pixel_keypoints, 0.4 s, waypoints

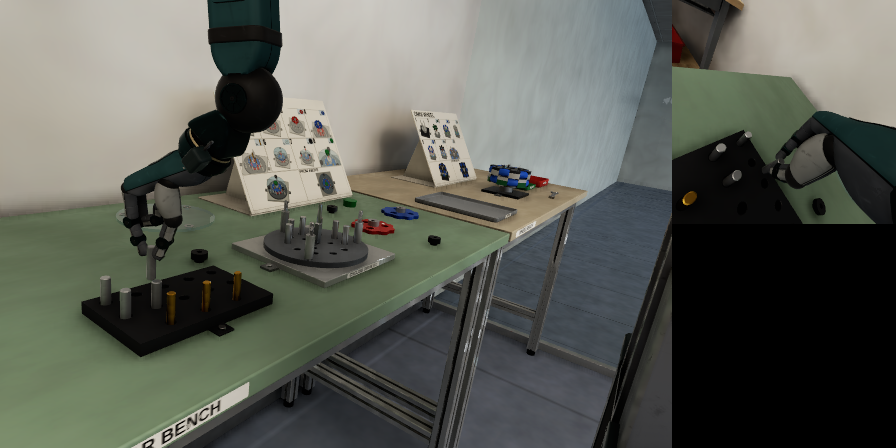R -241 31 603, -15 95 28, -94 -23 26, 0, tips 15 35 124, 16 57 125, 7 44 64. Base. Camera 297, 12 -95 -27

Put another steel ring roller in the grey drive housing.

R381382631379504624371499625t501508498i501491497m500501499
